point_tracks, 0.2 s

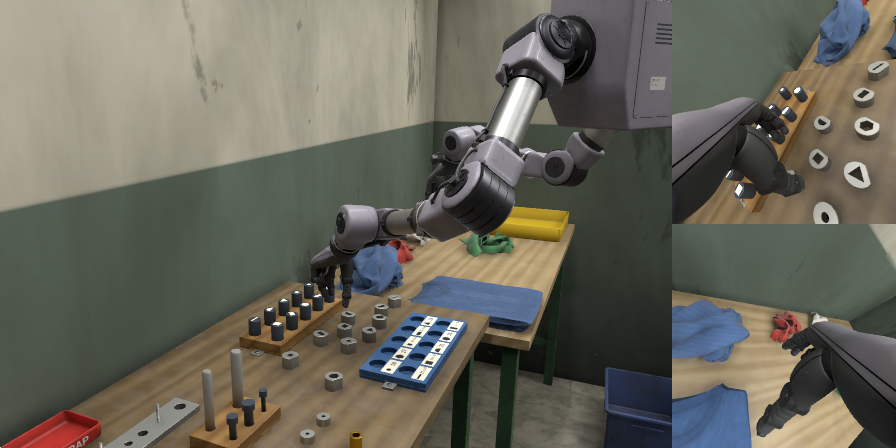R 322 -59 1825, 8 99 14, -37 -10 92, 96, tips 15 -12 123, 26 105 124, 5 106 125, -16 106 122, -40 102 103. L 1 165 1341, 0 97 24, 50 21 -84, 64, tips 15 -7 124, 24 -86 126, 5 -86 125, -11 -40 66, -27 -38 59. Base. Camera 585, 0 -97 -24
0: (436.0, 165.6, 1.808)
1: (448.3, 205.4, 1.771)
2: (428.6, 202.8, 1.878)
3: (0.015, -0.012, 0.123)
4: (0.026, 0.105, 0.124)
5: (0.005, 0.106, 0.125)
6: (-0.016, 0.106, 0.122)
7: (-0.040, 0.102, 0.103)
10: (335.5, 244.6, 1.313)
11: (344.6, 300.8, 1.306)
12: (326.4, 289.4, 1.376)
13: (0.015, -0.007, 0.124)
14: (0.024, -0.086, 0.126)
15: (0.005, -0.086, 0.125)
16: (-0.011, -0.040, 0.066)
17: (-0.027, -0.038, 0.059)
base: (0.000, 0.000, 0.000)

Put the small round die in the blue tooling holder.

0: (436.0, 165.6, 1.808)
1: (448.3, 205.4, 1.771)
2: (428.5, 202.8, 1.879)
10: (342.7, 256.7, 1.277)
11: (351.1, 313.9, 1.273)
12: (334.5, 302.5, 1.338)
13: (0.015, -0.012, 0.124)
14: (0.024, -0.082, 0.126)
15: (0.005, -0.081, 0.125)
16: (-0.011, -0.039, 0.067)
